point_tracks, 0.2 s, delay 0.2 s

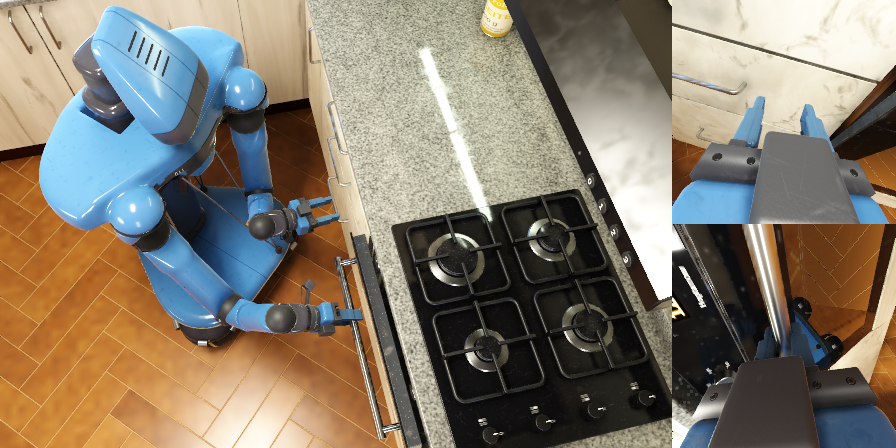R 50 250 1702, 85 6 52, -48 48 73, 22. L -14 -45 1893, 89 -24 39, 39 83 -40, 50. Camera 2338, 2 -44 -90
0: (314.9, 317.0, 1.640)
1: (357.7, 313.4, 1.687)
2: (349.9, 319.1, 1.718)
10: (293.4, 217.4, 1.846)
11: (334.9, 217.8, 1.879)
12: (325.7, 198.5, 1.907)

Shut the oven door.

0: (329.3, 313.6, 1.634)
1: (370.8, 310.9, 1.686)
2: (363.6, 315.9, 1.711)
10: (293.4, 217.5, 1.846)
11: (334.9, 217.9, 1.879)
12: (325.7, 198.6, 1.907)
